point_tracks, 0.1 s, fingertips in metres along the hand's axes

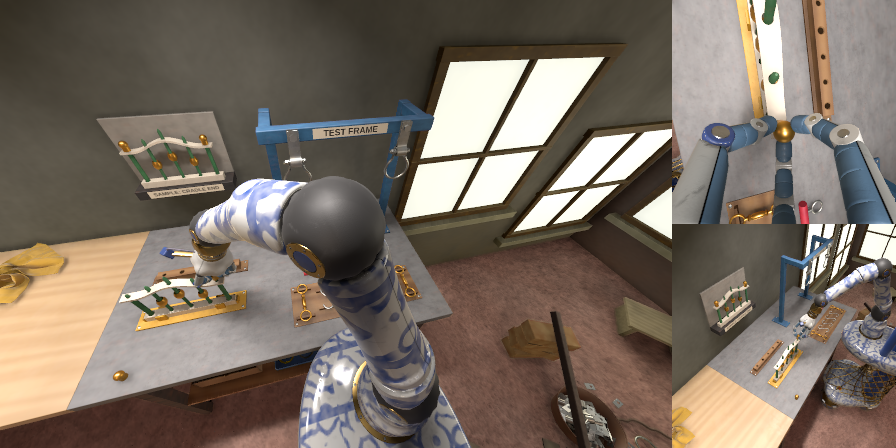R -342 137 624, -41 52 75, 37 -66 65, 18, tips 0 -17 146, 14 8 146, -15 8 146. Base. Camera 728, 2 -70 -71
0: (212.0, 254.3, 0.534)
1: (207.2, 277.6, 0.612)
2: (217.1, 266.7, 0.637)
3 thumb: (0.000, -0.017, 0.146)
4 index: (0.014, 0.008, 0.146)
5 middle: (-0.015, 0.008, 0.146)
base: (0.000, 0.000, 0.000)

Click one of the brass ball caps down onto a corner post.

0: (211.4, 255.9, 0.535)
1: (208.6, 276.7, 0.618)
2: (214.6, 270.1, 0.633)
3 thumb: (0.000, -0.009, 0.142)
4 index: (0.005, 0.002, 0.141)
5 middle: (-0.005, 0.003, 0.141)
